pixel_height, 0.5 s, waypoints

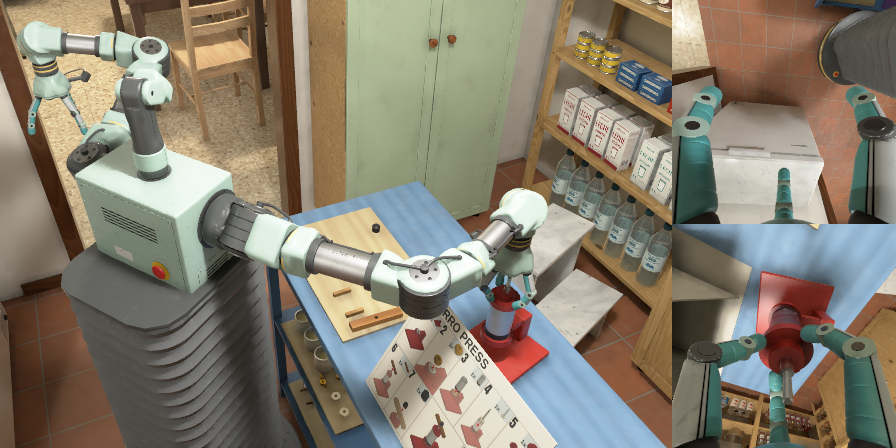R 365 1022 992, 0 100 0, 95 0 33, 53, tips 0 -31 144, 34 9 145, -36 8 145. L -753 898 1529, 0 100 0, 86 0 -51, 142, tips 0 82 147, 71 -41 147, -71 -41 147. Base. Camera 1246, 0 64 77, 100 1 0

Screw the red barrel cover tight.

R504294217500498500524t500485503i505514502m496516502 L063121349500500500500 B500500500
